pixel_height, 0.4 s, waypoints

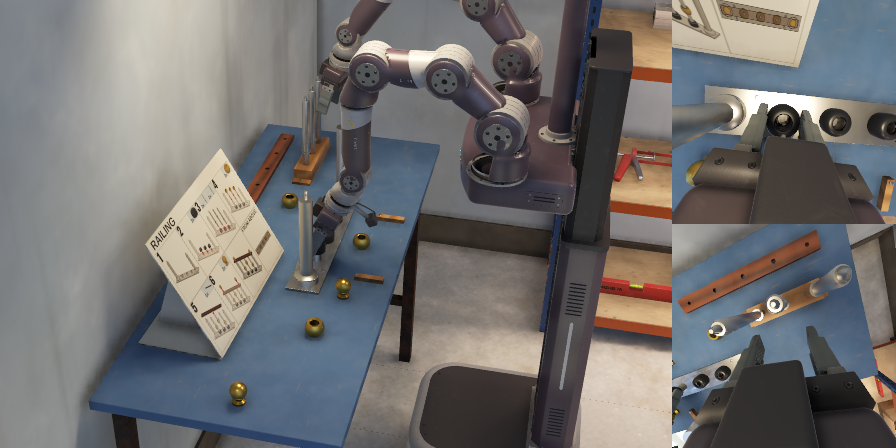R -8 1215 2485, -25 96 11, 43 1 90, 62. L -37 1360 2031, -41 90 13, 30 1 95, 45. Base. Camera 1415, 1 54 84, 100 -1 0

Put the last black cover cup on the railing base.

R328102199500499500500 L314247040500501499490 B500500500
